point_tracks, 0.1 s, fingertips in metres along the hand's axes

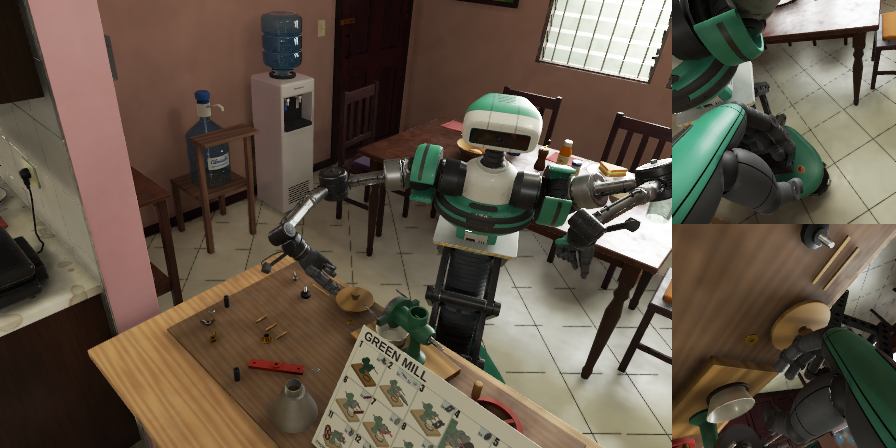R -5 187 1407, 76 60 -27, 10 29 95, 37, tips 15 22 124, 24 74 125, 7 73 125, -10 40 66, -21 39 59. L 642 117 1256, 25 86 45, -13 49 -86, 26, tips 15 -26 125, 24 -67 125, 6 -67 125, -10 -40 66, -21 -39 59. Base. Camera 1026, 4 -85 -52
0: (302.9, 261.5, 1.439)
1: (332.1, 285.1, 1.380)
2: (334.2, 288.3, 1.434)
3 thumb: (0.015, 0.022, 0.124)
4 index: (0.024, 0.074, 0.125)
5 middle: (0.007, 0.073, 0.125)
6 ring: (-0.010, 0.040, 0.066)
7 little: (-0.021, 0.039, 0.059)
10: (579.3, 228.8, 1.202)
11: (583.0, 272.9, 1.236)
12: (577.5, 262.8, 1.276)
13 thumb: (0.015, -0.026, 0.125)
14 index: (0.024, -0.067, 0.125)
15 middle: (0.006, -0.067, 0.125)
16 ring: (-0.010, -0.040, 0.066)
17 little: (-0.021, -0.039, 0.059)
base: (0.000, 0.000, 0.000)

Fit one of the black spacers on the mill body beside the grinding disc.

0: (292.5, 259.5, 1.430)
1: (322.9, 284.8, 1.390)
2: (322.3, 287.3, 1.436)
3 thumb: (0.016, 0.030, 0.123)
4 index: (0.023, 0.068, 0.125)
5 middle: (0.006, 0.067, 0.124)
6 ring: (-0.010, 0.040, 0.065)
7 little: (-0.021, 0.039, 0.058)
10: (579.4, 228.7, 1.202)
11: (583.1, 272.9, 1.236)
12: (577.6, 262.8, 1.276)
13 thumb: (0.015, -0.025, 0.125)
